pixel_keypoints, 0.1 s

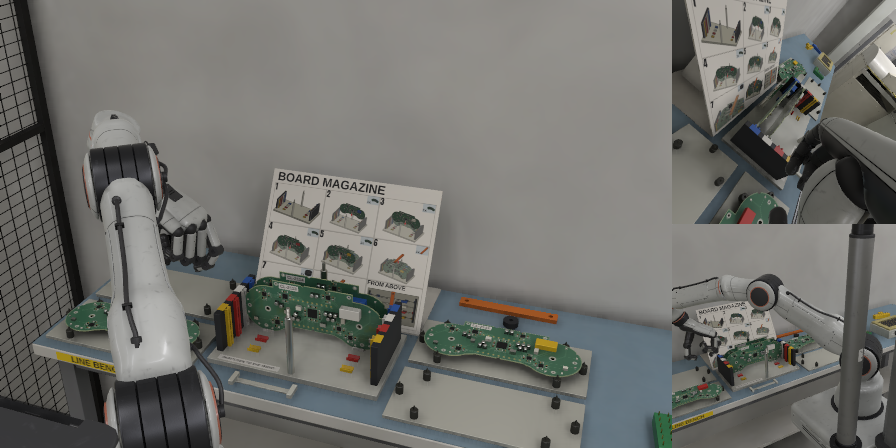R -307 89 1532, -8 92 38, 95 19 -25, 29, tips 23 31 156, 23 102 158, 9 62 106, -14 57 94, -30 55 84. Base. Camera 920, -1 -89 -45

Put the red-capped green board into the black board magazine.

R333510511326590508345595507t500500500i500500500m500500500r500500500l500501499 B500500500
